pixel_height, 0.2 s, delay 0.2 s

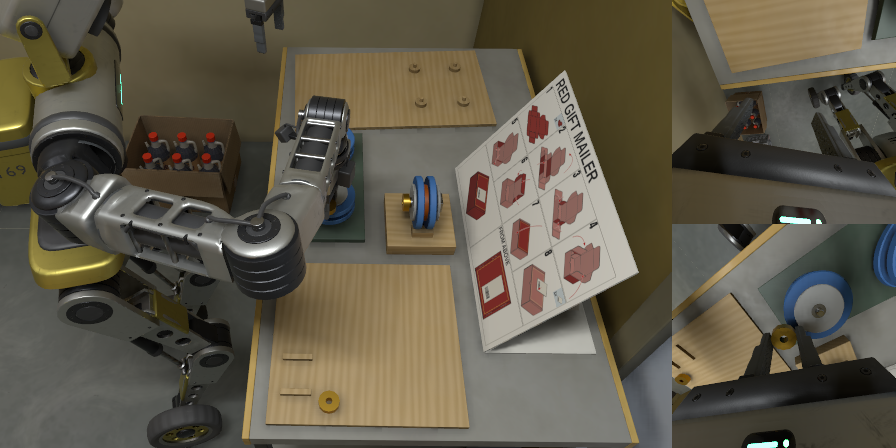R -14 802 641, -1 100 0, 33 0 95, 33. L -145 768 1097, 0 100 0, -36 0 -93, 83. Base. Camera 909, 0 80 60, 100 0 0

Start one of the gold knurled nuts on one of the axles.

R337181117500478499495 L270034141 B500500500
